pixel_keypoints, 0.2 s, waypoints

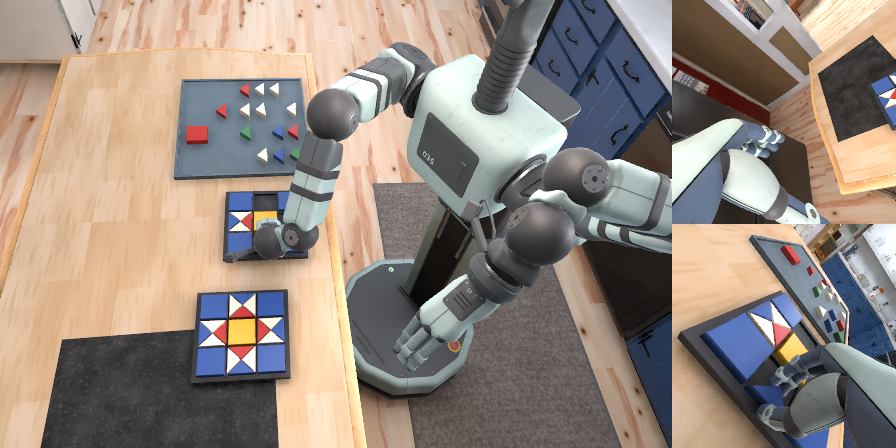R -165 53 1151, -8 56 83, -14 -83 54, 18, tips 13 23 104, 20 53 106, 6 53 106, -9 36 47. L 125 143 655, -7 56 82, 82 -44 37, 81, tips 13 10 103, 18 -89 104, 3 -89 105, -11 -90 102. Base. Camera 1021, 8 -56 -82

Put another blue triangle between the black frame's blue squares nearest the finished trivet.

R427489502430538505429526498t500508498i499495498m500496498r500500500 L619594492621627494565685492 B500500500
